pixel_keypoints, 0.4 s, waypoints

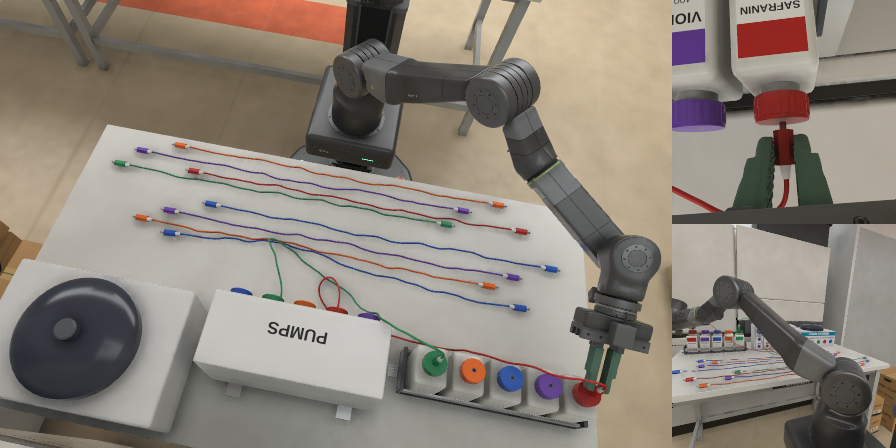R 448 274 798, -22 97 3, 97 23 -5, 14. Base. Camera 972, 6 -46 -89

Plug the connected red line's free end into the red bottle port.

R771640517747736519758740520 B500500500
